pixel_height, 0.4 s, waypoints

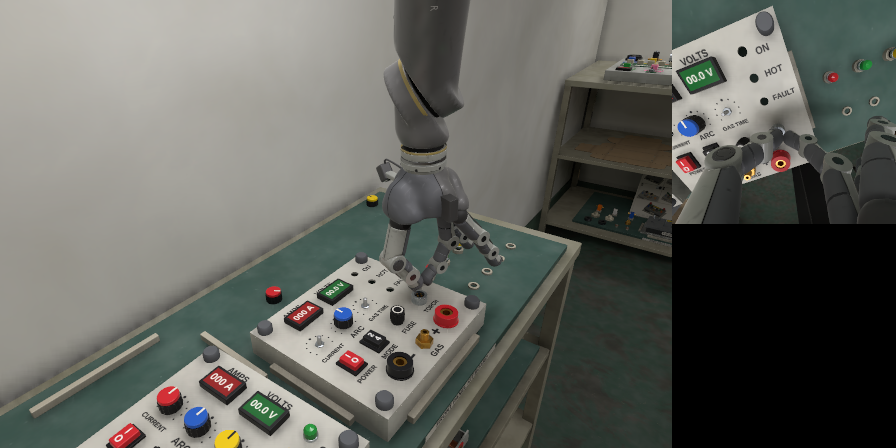R 111 402 573, 4 100 2, 89 -4 45, 0, tips 0 -13 176, 30 112 167, 0 9 177, -30 112 167. Base. Camera 501, -2 48 88, 100 5 0

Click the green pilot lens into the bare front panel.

R435250092500437500526t500488500i500509493m500515501r500512490 B500500500
